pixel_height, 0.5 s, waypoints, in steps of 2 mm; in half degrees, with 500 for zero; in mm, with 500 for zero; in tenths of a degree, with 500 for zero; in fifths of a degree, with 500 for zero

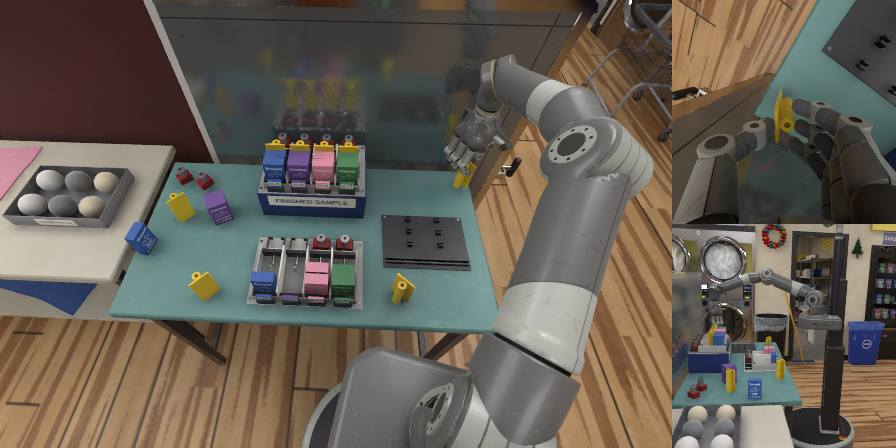R 398 713 710, 7 100 4, -89 8 -45, 24, tips 0 -23 175, 30 18 177, 0 24 179, -30 18 177. Base. Head 15 56. Camera 1704, 0 83 56, 100 0 0

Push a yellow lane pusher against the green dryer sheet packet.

R451167509500540501485t500508497i500500500m500491497r500499499 B500500500
